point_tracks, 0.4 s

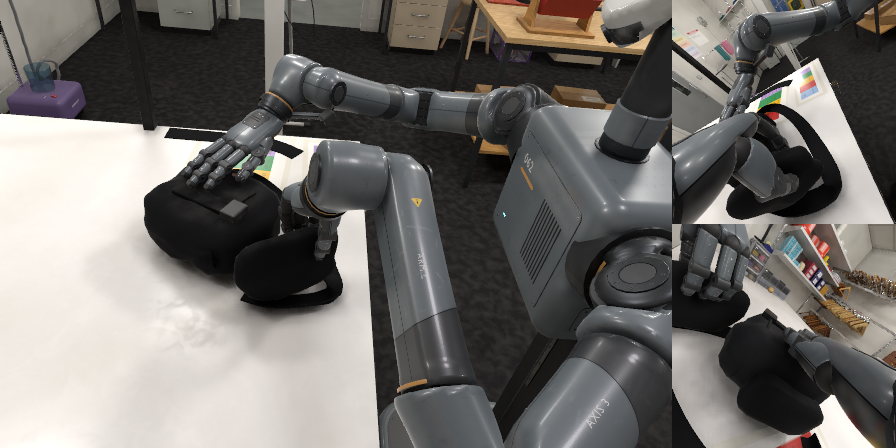R -166 -68 861, -26 87 43, -58 21 -79, 30, tips 58 103 74, 34 144 94, 6 155 99, -22 144 97. L -33 24 726, -9 76 65, 38 63 -68, 26, tips 17 -23 124, 25 -66 125, 6 -67 125, -14 -68 122. Camera 598, 9 -76 -65
0: (255.1, 121.3, 0.809)
1: (252.5, 183.1, 0.880)
2: (232.2, 187.3, 0.841)
3: (0.058, 0.103, 0.074)
4: (0.034, 0.144, 0.094)
5: (0.006, 0.155, 0.099)
6: (-0.022, 0.144, 0.097)
10: (319.1, 174.0, 0.648)
11: (318.8, 249.2, 0.710)
12: (308.1, 229.2, 0.742)
13: (0.017, -0.023, 0.124)
14: (0.025, -0.066, 0.125)
15: (0.006, -0.067, 0.125)
16: (-0.014, -0.068, 0.122)

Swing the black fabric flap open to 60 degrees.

0: (254.3, 125.0, 0.812)
1: (250.6, 186.4, 0.880)
2: (236.9, 190.0, 0.854)
3: (0.058, 0.104, 0.074)
4: (0.032, 0.139, 0.100)
5: (0.006, 0.141, 0.111)
6: (-0.022, 0.145, 0.097)
10: (320.2, 188.0, 0.619)
11: (314.6, 261.9, 0.685)
12: (313.0, 246.7, 0.709)
13: (0.019, -0.044, 0.118)
14: (0.024, -0.055, 0.122)
15: (0.006, -0.061, 0.123)
16: (-0.014, -0.063, 0.121)
